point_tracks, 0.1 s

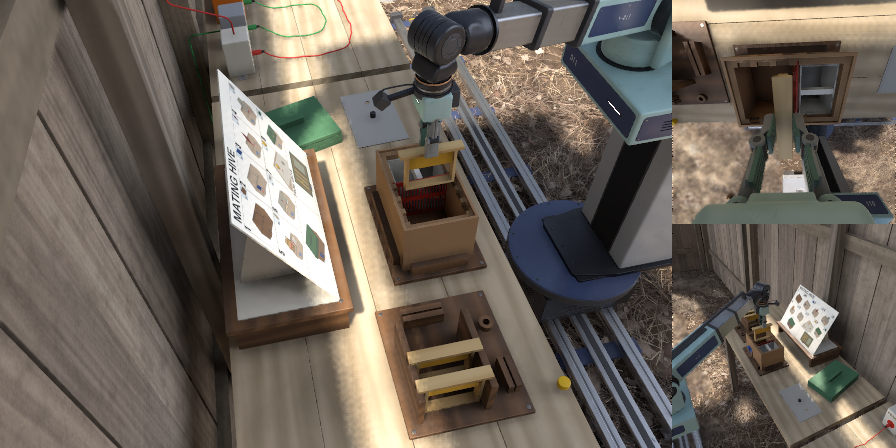R 177 -152 1097, 7 66 75, -19 -73 66, 21. Camera 987, -7 -66 -75
0: (431.2, 91.8, 1.007)
1: (430.8, 150.8, 1.083)
2: (424.5, 137.1, 1.110)

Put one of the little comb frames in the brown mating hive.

0: (430.9, 96.5, 1.014)
1: (429.7, 153.0, 1.094)
2: (424.9, 142.6, 1.115)
